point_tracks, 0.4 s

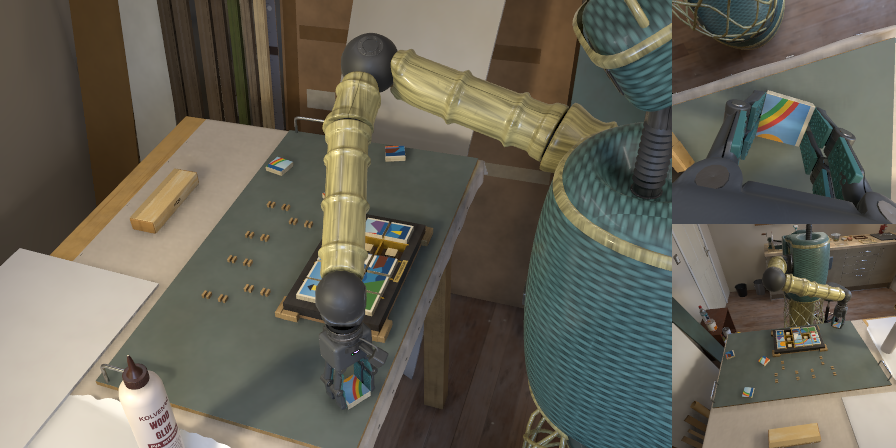R 26 299 1401, 8 77 63, -81 41 -41, 51. Base. Camera 2073, -8 -77 -63
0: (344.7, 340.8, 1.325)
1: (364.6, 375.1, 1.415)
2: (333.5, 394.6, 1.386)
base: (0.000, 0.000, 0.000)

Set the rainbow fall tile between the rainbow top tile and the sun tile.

0: (343.2, 320.2, 1.321)
1: (362.5, 357.3, 1.409)
2: (332.7, 373.6, 1.384)
